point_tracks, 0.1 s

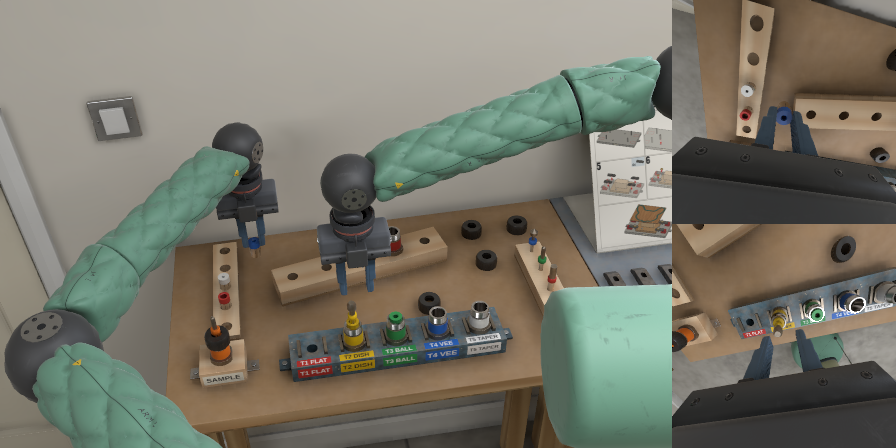R 34 101 1251, 6 78 63, 99 -12 5, 33. L -158 29 1438, 6 77 63, 99 -13 6, 20. Base. Camera 1041, -7 -77 -63
0: (352.0, 228.0, 1.176)
1: (339.7, 285.7, 1.250)
2: (371.3, 281.6, 1.252)
10: (243.7, 187.6, 1.362)
11: (262.9, 236.6, 1.439)
12: (241.9, 239.3, 1.437)
base: (0.000, 0.000, 0.000)

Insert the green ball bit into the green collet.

0: (375.7, 213.0, 1.180)
1: (362.0, 271.4, 1.254)
2: (393.4, 267.4, 1.257)
10: (268.8, 189.6, 1.335)
11: (281.8, 240.3, 1.410)
12: (271.2, 241.7, 1.409)
